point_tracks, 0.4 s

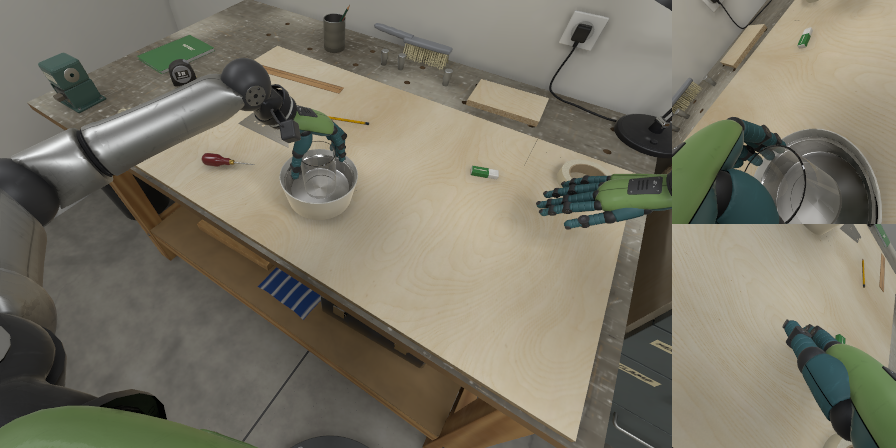R 484 9 637, 19 53 83, -87 -30 39, 28, tips 55 104 74, 27 143 97, 5 151 105, -17 145 98, -40 122 85. L -35 -121 694, 1 61 79, -85 42 -31, 90, tips 15 6 125, 21 -99 126, 4 -99 125, -13 -100 122, -28 -99 105. Camera 1444, 0 -61 -79
0: (632.6, 188.2, 0.537)
1: (613.7, 232.2, 0.627)
2: (583.3, 224.2, 0.646)
3: (0.055, 0.104, 0.074)
4: (0.027, 0.143, 0.097)
5: (0.005, 0.151, 0.105)
6: (-0.017, 0.145, 0.098)
7: (-0.040, 0.122, 0.085)
10: (314.2, 110.6, 0.599)
11: (293.0, 172.6, 0.677)
12: (340.7, 152.7, 0.711)
13: (0.015, 0.006, 0.125)
14: (0.021, -0.099, 0.126)
15: (0.004, -0.099, 0.125)
16: (-0.013, -0.100, 0.122)
17: (-0.028, -0.099, 0.105)

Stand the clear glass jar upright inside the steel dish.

5: (0.004, 0.154, 0.101)
7: (-0.040, 0.123, 0.085)
10: (313.6, 99.0, 0.581)
11: (291.9, 164.1, 0.659)
12: (340.9, 144.1, 0.693)
13: (0.015, 0.007, 0.124)
14: (0.021, -0.098, 0.126)
15: (0.004, -0.099, 0.126)
